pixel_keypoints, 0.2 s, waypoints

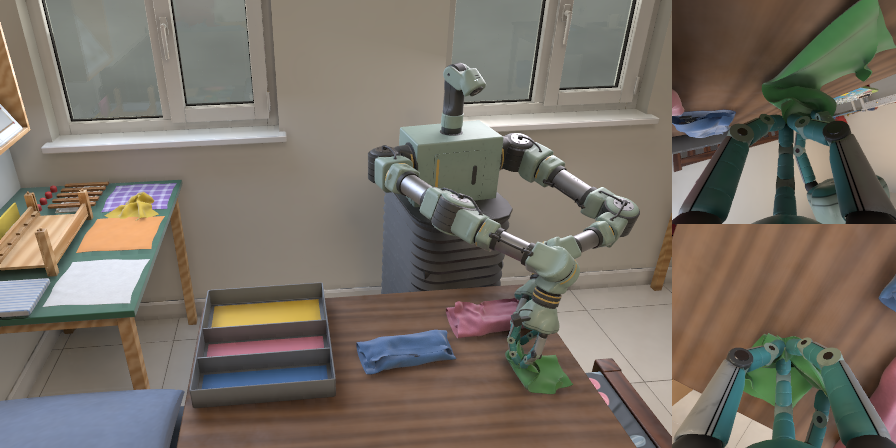R 437 318 1324, -23 94 26, -11 -29 95, 3, tips 0 -7 147, 8 6 147, -10 5 145. L 446 277 1395, -48 84 -27, 86 38 -34, 3, tips 0 13 147, 7 -3 147, -8 -1 147. Base. Camera 973, -2 -88 -47

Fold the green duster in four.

R703634499692711491684696508t500525482i468480473m526485479 L702604500686669501680665499t500488494i484509489m517507489 B500500500
